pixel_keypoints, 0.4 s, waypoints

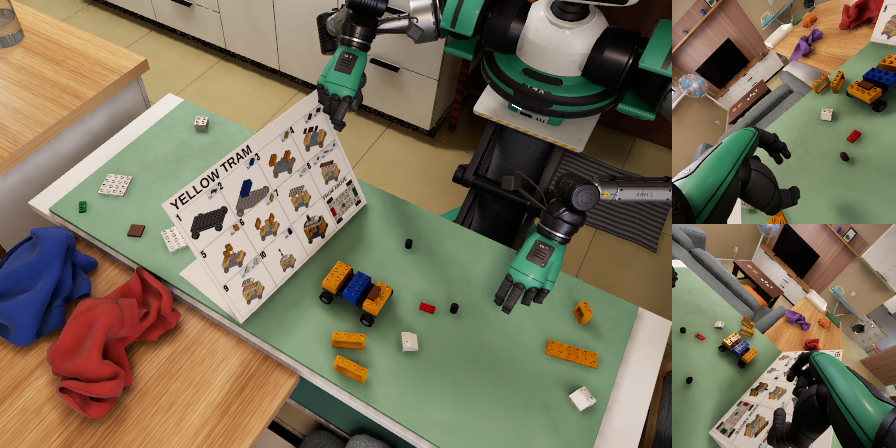R 23 -202 1070, 0 62 78, -43 70 -56, 25, tips 16 19 107, 16 75 108, 6 43 74, -9 40 66, -21 39 60. L 323 126 1014, -1 62 78, 58 -64 51, 39, tips 15 -20 125, 24 -74 126, 6 -74 126, -10 -40 66, -21 -39 59. Base. Camera 1017, 0 -62 -78

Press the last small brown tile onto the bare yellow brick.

R476206539482277534474294538t500501500m500500500r500500500l500500500 L691545500679586498667615501t500499499i500500500m500500499r500500500l500500500 B500500500
